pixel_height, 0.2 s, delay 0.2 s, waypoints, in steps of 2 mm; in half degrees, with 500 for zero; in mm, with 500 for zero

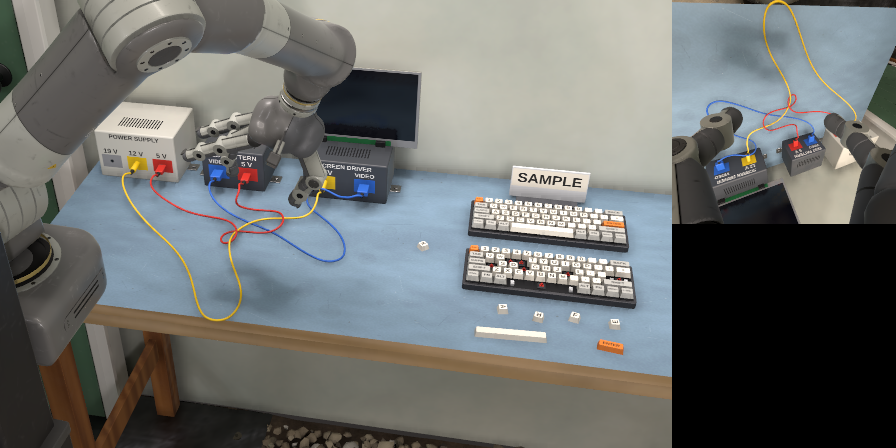R -117 777 1203, -33 92 23, -90 -38 20, 89, tips 0 -57 176, 30 125 157, 0 55 178, -30 124 157. Camera 1822, 0 58 81, 100 0 0

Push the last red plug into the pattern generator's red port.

done
